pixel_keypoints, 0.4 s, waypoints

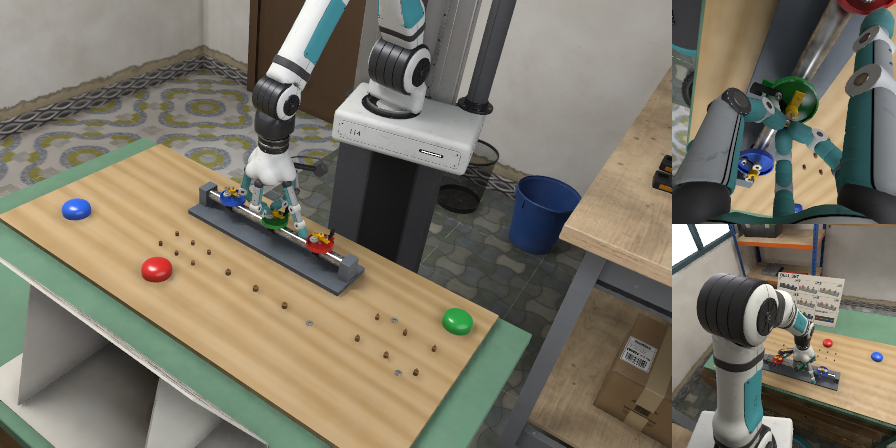R -138 -28 1252, -12 80 58, -88 19 -44, 6, tips 0 -11 133, 99 -32 141, 7 9 133, -7 9 133, -100 -32 140. Base. Camera 812, 12 -80 -58

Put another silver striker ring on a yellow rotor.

R436404500439477501426480499t500497500i503499498m502502500r498502500l497499498 B500500500
